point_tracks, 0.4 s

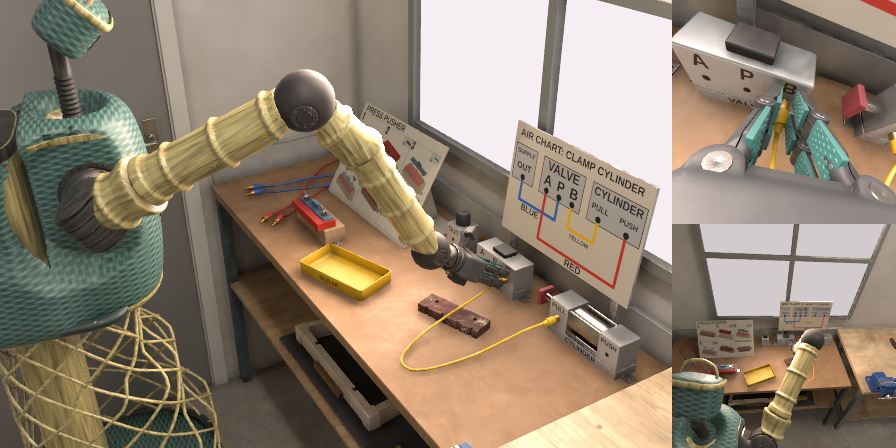R 384 123 1845, 76 28 59, 47 40 -79, 15. Camera 1109, -5 -87 -49
0: (462.2, 261.8, 1.773)
1: (490.5, 271.0, 1.858)
2: (499.8, 277.7, 1.831)

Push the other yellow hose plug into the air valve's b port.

0: (467.0, 261.0, 1.780)
1: (498.2, 269.5, 1.858)
2: (503.6, 273.4, 1.842)
